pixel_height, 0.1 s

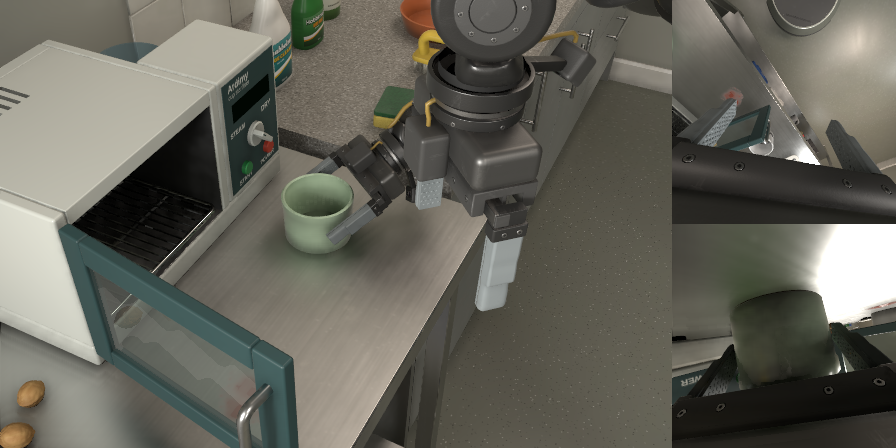R -27 736 881, -79 48 -38, 43 0 -90, 110. L 94 405 449, 0 100 0, 29 0 -96, 110. Camera 779, 0 65 76, 100 0 0

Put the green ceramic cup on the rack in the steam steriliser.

R316211043500500500500 L457239374
